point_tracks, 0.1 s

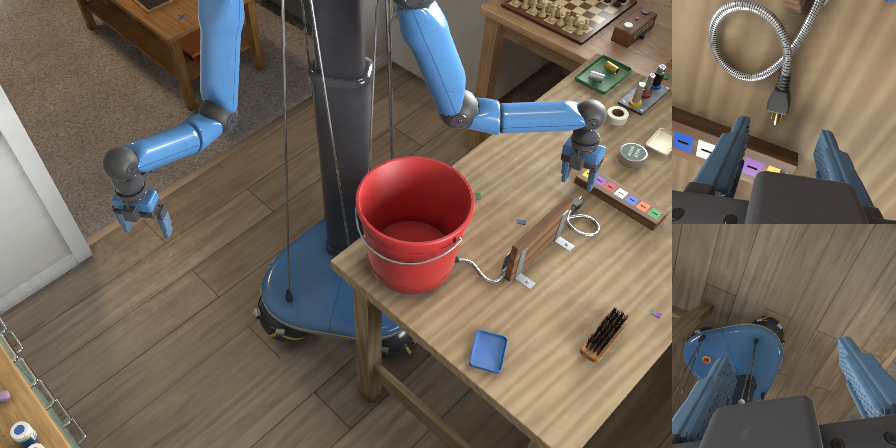R -459 10 1642, 5 63 77, -98 -13 17, 94. L 650 -117 1809, 14 67 73, -78 -38 49, 60. Base. Camera 1454, -5 -63 -77
0: (132.8, 194.5, 1.549)
1: (168.5, 230.4, 1.632)
2: (125.0, 224.1, 1.652)
10: (583.2, 145.8, 1.721)
11: (563.1, 174.3, 1.828)
12: (591.7, 184.7, 1.789)
base: (0.000, 0.000, 0.000)

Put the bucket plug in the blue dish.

0: (132.7, 194.6, 1.549)
1: (168.4, 230.5, 1.632)
2: (124.9, 224.2, 1.652)
10: (583.8, 146.1, 1.723)
11: (563.7, 174.3, 1.831)
12: (592.3, 184.8, 1.792)
base: (0.000, 0.000, -0.001)
